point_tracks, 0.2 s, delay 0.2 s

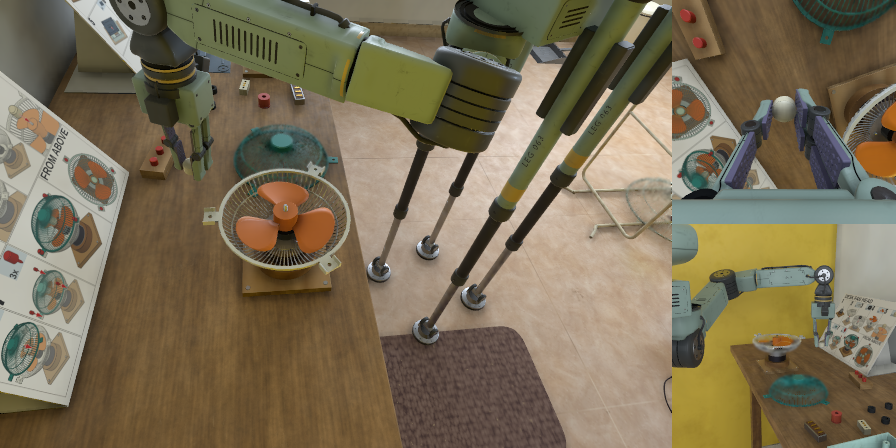R -228 -99 636, -10 63 77, 96 25 -8, 25. Base. Camera 575, 10 -63 -77
0: (174.5, 92.4, 0.543)
1: (176.4, 156.2, 0.637)
2: (203.1, 163.1, 0.634)
base: (0.000, 0.000, 0.000)

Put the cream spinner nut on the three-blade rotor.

0: (219.5, 87.0, 0.490)
1: (216.3, 159.7, 0.582)
2: (243.3, 162.5, 0.583)
